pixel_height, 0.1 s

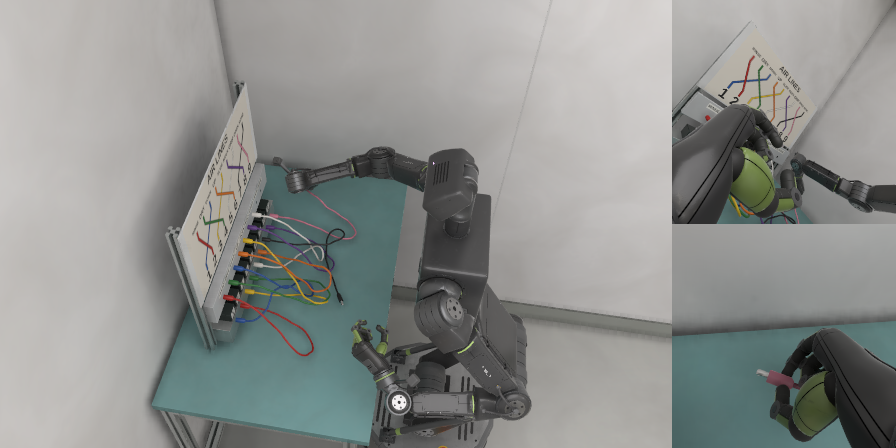R -168 1690 1593, -36 89 28, 64 2 77, 2, tips 18 34 106, 18 58 108, 6 45 63, -10 42 56, -22 41 51. L 73 1497 901, 10 -9 99, 87 49 -5, 17, tips 17 -25 106, 17 -69 108, 6 -44 75, -10 -40 66, -21 -39 59. Base. Camera 1746, -1 77 64, 100 2 0

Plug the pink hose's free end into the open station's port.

R296185059497499500498t502512494i503487492m500500500r500500500l500500500 L371321249500500500501t500500500i500500500m500500500l500500499
